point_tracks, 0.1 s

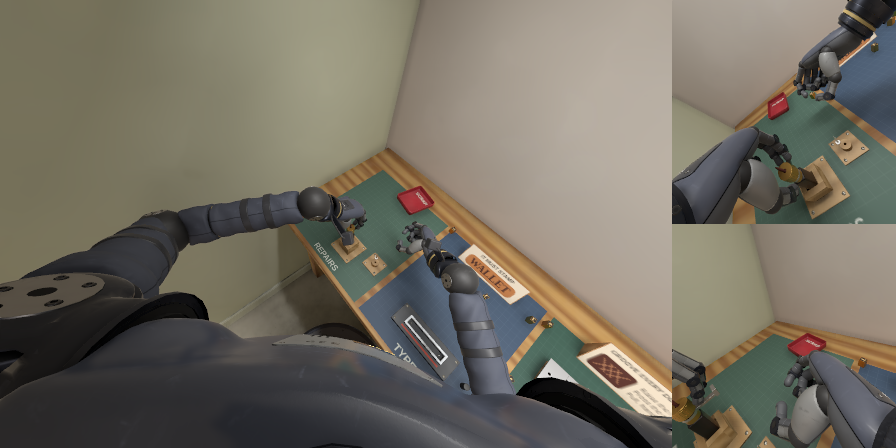R 195 41 687, -63 3 78, 50 -75 43, 11, tips 17 28 107, 18 66 108, 6 43 74, -10 40 66, -22 39 60. L 44 12 678, -1 50 87, -81 50 -30, 32, tips 15 -23 125, 24 -70 126, 6 -71 126, -10 -41 64, -22 -39 57. Base. Head 12 60. Camera 734, 0 -50 -86
0: (437.2, 237.3, 0.594)
1: (396.7, 240.4, 0.680)
2: (400.6, 232.5, 0.694)
3: (0.017, 0.028, 0.107)
4: (0.018, 0.066, 0.108)
5: (0.006, 0.043, 0.074)
6: (-0.010, 0.040, 0.066)
7: (-0.022, 0.039, 0.060)
10: (352.5, 204.4, 0.575)
11: (342.5, 231.5, 0.671)
12: (356.3, 222.8, 0.686)
13: (0.015, -0.023, 0.125)
14: (0.024, -0.070, 0.126)
15: (0.006, -0.071, 0.126)
16: (-0.010, -0.041, 0.064)
17: (-0.022, -0.039, 0.057)
base: (0.000, 0.000, 0.000)
head: (0.207, 1.042)

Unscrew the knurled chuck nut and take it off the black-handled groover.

0: (437.2, 237.2, 0.594)
1: (396.8, 240.3, 0.680)
2: (400.6, 232.5, 0.694)
4: (0.017, 0.065, 0.108)
5: (0.006, 0.043, 0.075)
6: (-0.010, 0.040, 0.065)
7: (-0.021, 0.039, 0.060)
10: (352.1, 203.8, 0.575)
11: (341.1, 228.5, 0.676)
12: (357.8, 225.2, 0.682)
16: (-0.010, -0.041, 0.066)
17: (-0.021, -0.039, 0.059)
